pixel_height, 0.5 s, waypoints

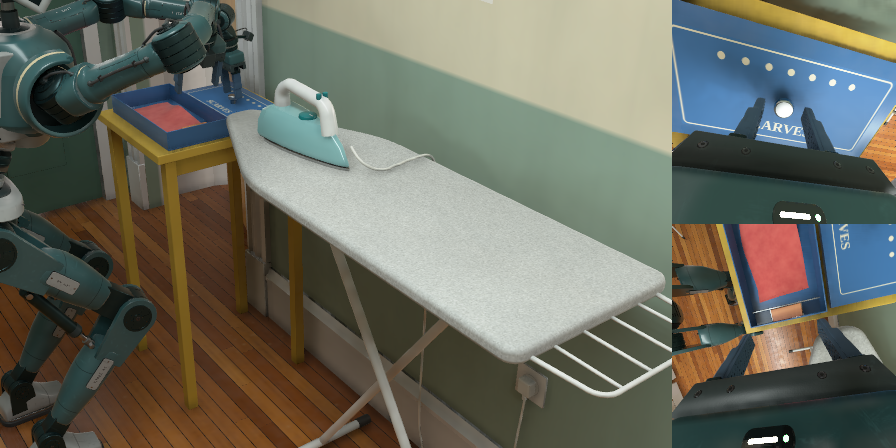R -334 648 1970, -19 94 28, 81 -1 58, 88. L -284 760 2249, 8 100 5, 59 0 -81, 52. Base. Camera 809, 0 46 89, 100 0 0

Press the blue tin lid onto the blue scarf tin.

L232098027500500500500 B500500500
